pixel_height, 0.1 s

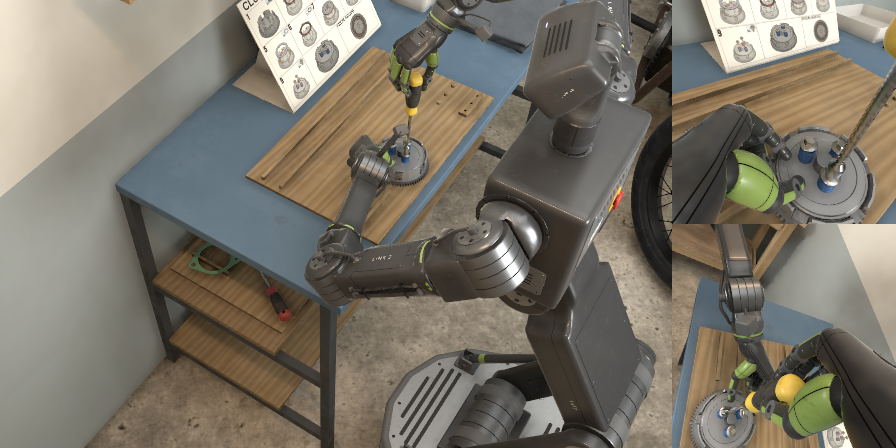R 175 1162 1305, -1 100 1, -87 0 -49, 20, tips 21 28 124, 21 64 126, 3 63 125, -13 57 122, -28 59 109. L 129 1377 1306, 51 76 40, 61 1 -80, 10, tips 19 -28 124, 17 -63 125, 7 -44 73, -10 -41 65, -21 -39 59. Base. Camera 1434, 1 78 63, 100 -1 0

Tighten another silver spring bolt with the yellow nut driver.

R413086272500501500485t502517495i499489496m501495498r500501500l500500500 L384161046498500500503t497501500i499497501m500500500r500500499l500500500 B500500500
